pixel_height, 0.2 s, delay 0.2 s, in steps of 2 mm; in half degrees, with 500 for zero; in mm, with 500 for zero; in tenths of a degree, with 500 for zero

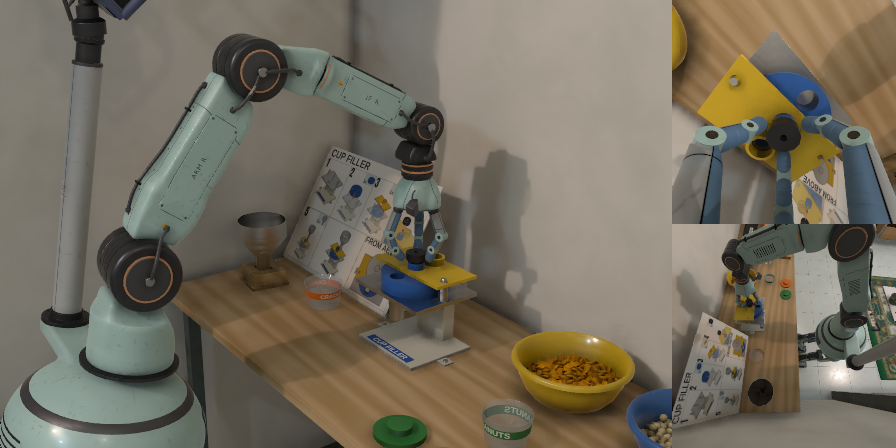R 151 625 1554, 1 100 -3, -76 2 65, 46, tips 0 -31 147, 27 15 146, -27 15 147. Base. Camera 1584, 0 34 94, 100 1 0

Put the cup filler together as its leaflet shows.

R415250479500507500490t500505500i496498500m505498500 B500500500
